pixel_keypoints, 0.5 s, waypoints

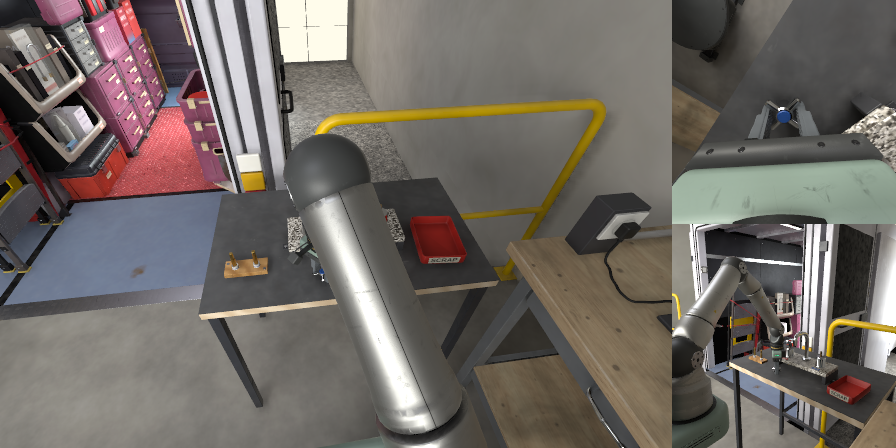R -37 137 883, 0 71 70, -79 -43 44, 34. Base. Head -8 44. Camera 735, 0 -72 -70

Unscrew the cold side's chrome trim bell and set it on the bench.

R485526494495580490477561499 B500500500
